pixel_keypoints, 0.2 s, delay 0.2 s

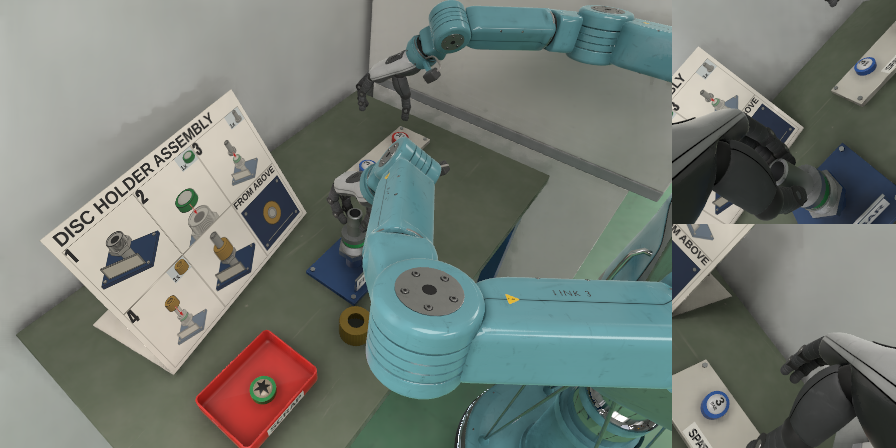R 103 -246 1015, 0 66 75, -91 -31 28, 80, tips 15 0 125, 21 94 125, 4 94 125. L 35 -7 841, 1 67 75, 70 53 -48, 23, tips 15 -28 124, 21 -66 125, 4 -66 125. Camera 1607, 0 -66 -75

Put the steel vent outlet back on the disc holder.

R551251500570336499524319501t500500500i500500500m500501500 L521418501531507495506480507t500513500i500488500m500488500
